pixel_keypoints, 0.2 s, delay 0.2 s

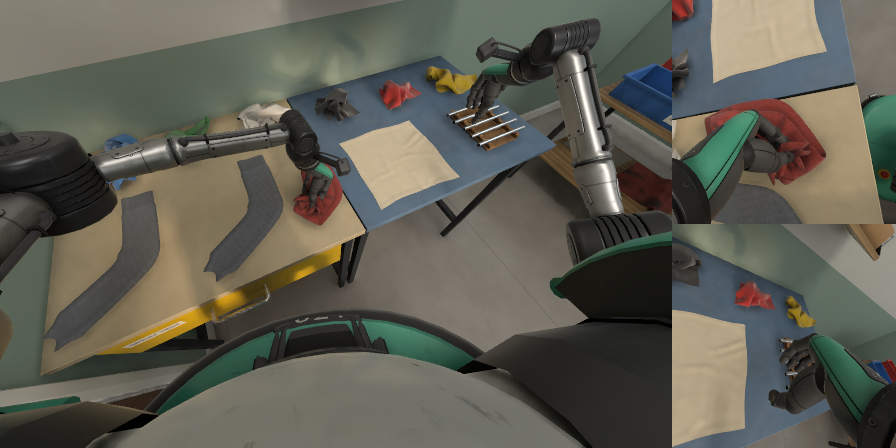R 357 -293 579, -1 46 89, 12 -88 46, 44, tips 16 17 124, 21 76 125, 4 76 125, -13 76 122, -28 78 109. L -59 -60 606, -28 75 60, -52 41 -75, 1, tips 15 -39 125, 22 -54 127, 4 -57 124, -13 -49 122, -27 -51 109. Base. Head -8 57. Camera 1320, 1 -47 -88

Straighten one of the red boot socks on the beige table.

R668253501638341504634319497t500500500i500499500m500500500r500500500l500499500 L489405495475468497481462506t500505499i499494499m500497501r500490500l500492500 B500500500
